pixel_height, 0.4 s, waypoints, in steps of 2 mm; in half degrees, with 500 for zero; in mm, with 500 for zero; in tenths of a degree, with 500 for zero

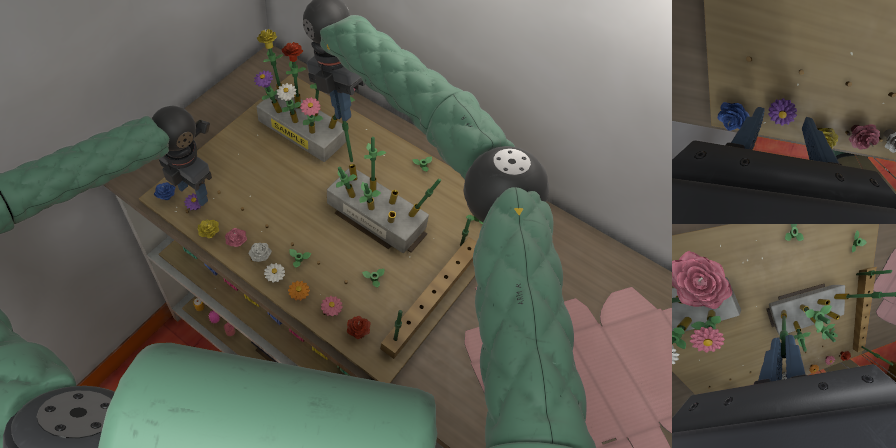R 15 976 944, 15 97 -19, 76 -24 -61, 7. L -320 1149 869, 0 100 0, 78 0 -63, 54. Base. Camera 2017, 0 83 56, 100 0 0

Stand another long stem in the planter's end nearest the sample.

R343119512500500500493 L192195427 B500500500
